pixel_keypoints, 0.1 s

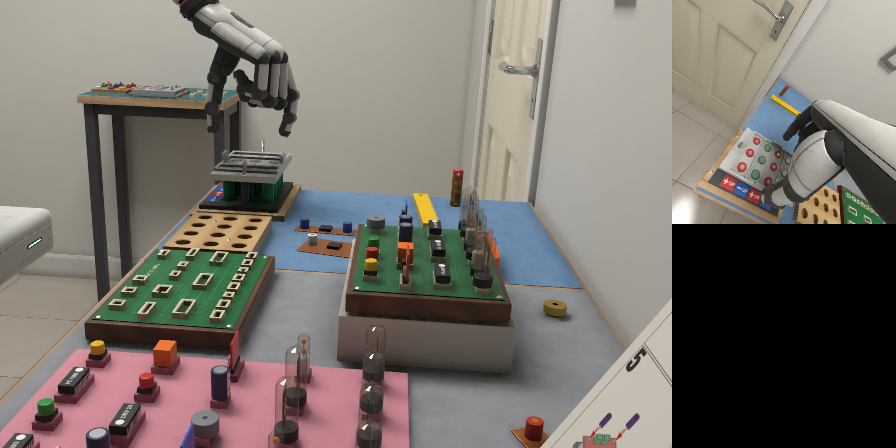R -136 -166 1166, -4 95 31, 100 6 -7, 69, tips 22 0 177, 22 118 178, 9 62 106, -14 57 94, -30 55 84. Base. Camera 338, 4 -95 -31

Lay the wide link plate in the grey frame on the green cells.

R417239500395347500440351500t500510500i500488488m500500500r500500500l500500499 B500500500
